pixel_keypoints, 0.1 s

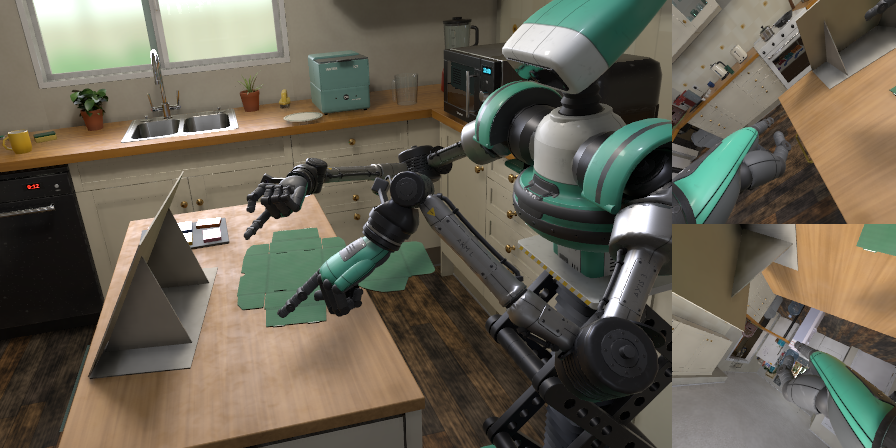R -151 -74 1091, -38 -33 -86, -13 94 -31, 0, tips 38 83 86, 27 142 99, 5 39 65, -10 38 59, -26 36 55. L 17 142 875, 8 92 39, 98 -15 16, 0, tips 38 -83 86, 27 -142 99, 5 -41 64, -10 -38 58, -26 -36 55. Base. Camera 1516, -8 -92 -39

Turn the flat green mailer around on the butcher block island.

R443498522392462572390475564t501500500i500500500m500501499r500500500l500500500 L504531500t500500500i500500500m500500500r500500500l500500500 B500500500
